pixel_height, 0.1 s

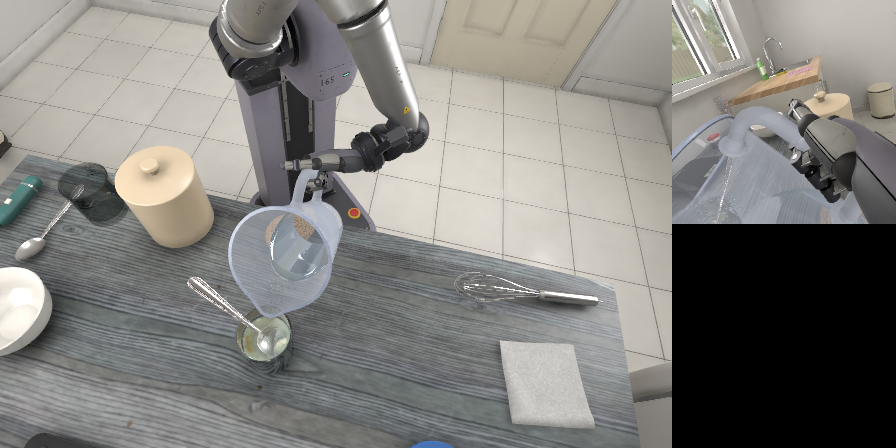R -29 476 329, -39 34 -86, -92 -5 40, 0, tips 46 84 66, 19 35 49, 5 37 44, -10 36 42. Camera 684, 3 85 52, 100 -4 0

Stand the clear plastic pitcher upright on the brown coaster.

R304202209t500500500i500501499m500503500r500502498
